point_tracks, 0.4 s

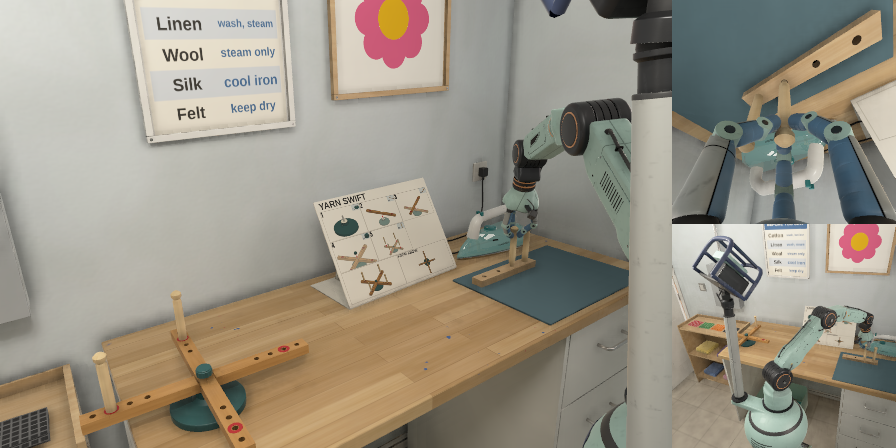R 521 24 1407, 4 84 55, -87 -24 43, 12, tips 0 -13 146, 12 7 146, -13 8 146. Base. Camera 618, -4 -95 -31
0: (520.7, 195.4, 1.341)
1: (519.5, 232.5, 1.400)
2: (508.2, 229.8, 1.414)
3: (0.000, -0.013, 0.146)
4: (0.012, 0.007, 0.146)
5: (-0.013, 0.008, 0.146)
base: (0.000, 0.000, 0.000)

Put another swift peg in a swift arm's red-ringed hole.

0: (521.5, 184.9, 1.332)
1: (518.2, 222.2, 1.393)
2: (510.9, 220.6, 1.402)
3: (0.000, 0.002, 0.137)
4: (-0.007, -0.004, 0.134)
5: (0.005, -0.003, 0.134)
